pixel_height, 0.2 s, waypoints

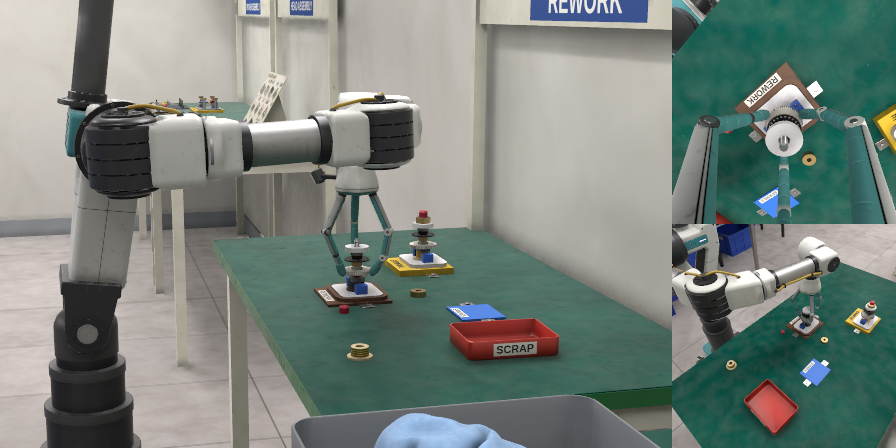R 38 477 2043, 0 100 0, 84 0 55, 50, tips 0 -31 200, 28 16 199, -27 16 200. Camera 533, 0 19 98, 100 0 0

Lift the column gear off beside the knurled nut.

R356252085500500500484t500512497i486492496m515492496
